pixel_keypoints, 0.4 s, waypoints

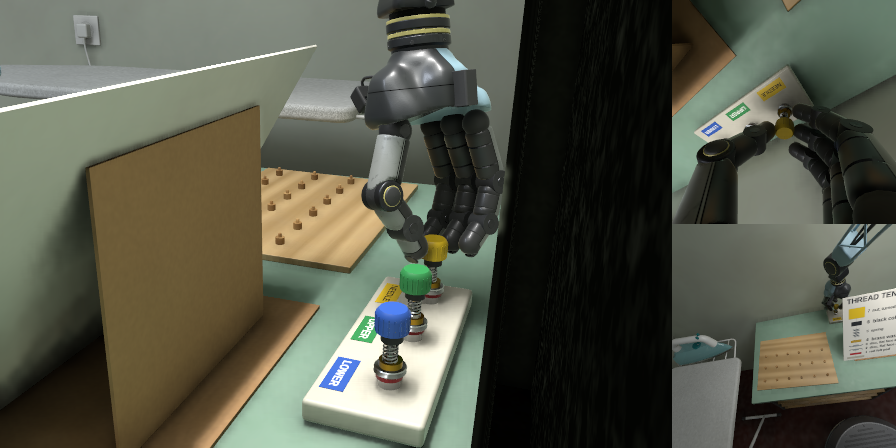R 95 9 639, 9 98 16, 83 -17 53, 23, tips 0 -23 176, 30 19 177, 0 23 178, -30 19 177. Camera 1077, 2 -94 -34

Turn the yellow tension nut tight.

R581330493583523490607504510t500499501i500501500m500501500r500501500
